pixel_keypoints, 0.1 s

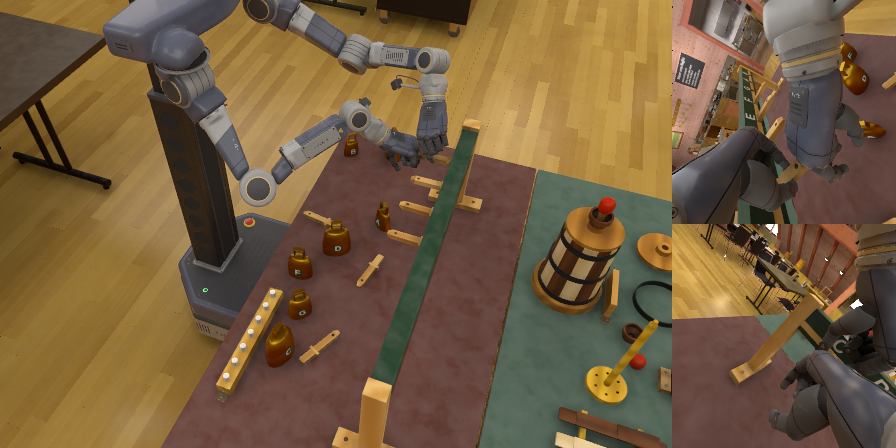R 194 -162 1574, 18 66 73, 98 -15 -11, 17, tips 15 24 125, 15 70 126, 6 42 73, -10 40 66, -22 39 60. L 257 -184 1499, 32 72 62, 36 -70 62, 8, tips 16 -30 125, 16 -63 126, 7 -44 68, -10 -42 60, -22 -40 54. Base. Camera 1256, 0 -66 -75

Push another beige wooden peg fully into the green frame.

R574367493568418494584415494t500500500i500500500m500502502r500501501l500500500 L587334495598385497595397493t500505500i500496500m500500500r499500499l500500500 B500500500
